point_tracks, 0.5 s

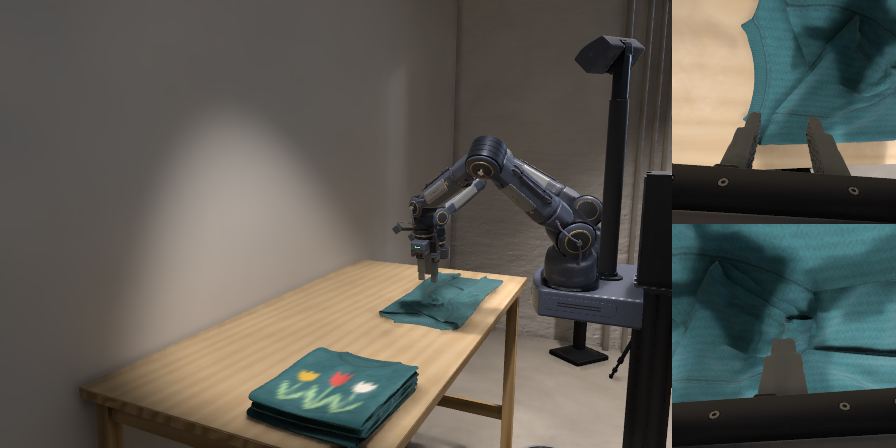R 346 193 2006, 0 99 15, 44 -14 89, 0. L 283 157 1810, 7 96 28, 48 -27 84, 42. Base. Camera 604, 0 -99 -16
0: (434.3, 244.4, 1.987)
1: (432.4, 278.5, 1.997)
2: (434.0, 277.2, 2.015)
10: (422.9, 236.5, 1.777)
11: (427.1, 269.1, 1.836)
12: (420.4, 275.8, 1.784)
base: (0.000, 0.000, 0.000)

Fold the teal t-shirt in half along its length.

0: (434.2, 244.5, 1.987)
1: (432.3, 278.5, 1.997)
2: (433.9, 277.2, 2.014)
10: (422.9, 236.6, 1.777)
11: (427.1, 269.1, 1.836)
12: (420.4, 275.9, 1.784)
base: (0.000, -0.039, 0.000)
